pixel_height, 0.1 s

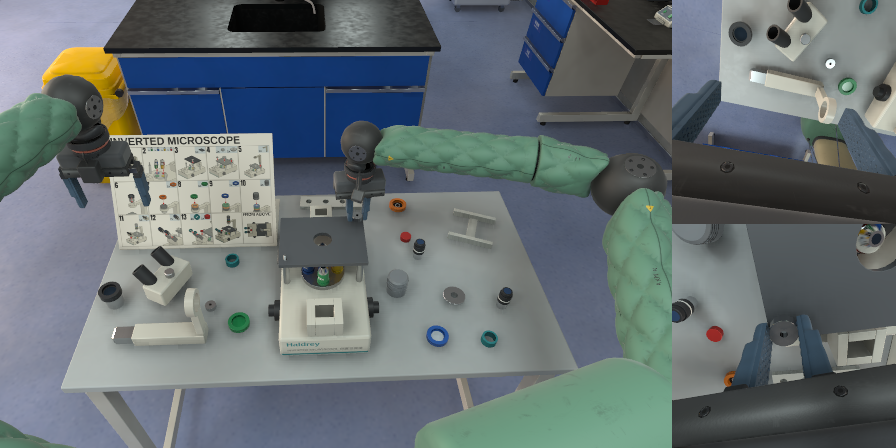R 63 777 810, 0 100 0, -99 0 -14, 25. L -417 611 671, 0 100 0, 100 0 6, 110. Camera 950, 1 71 71, 100 -2 0

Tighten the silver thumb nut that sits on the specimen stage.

R356214174500557500489 L113199338500500500500
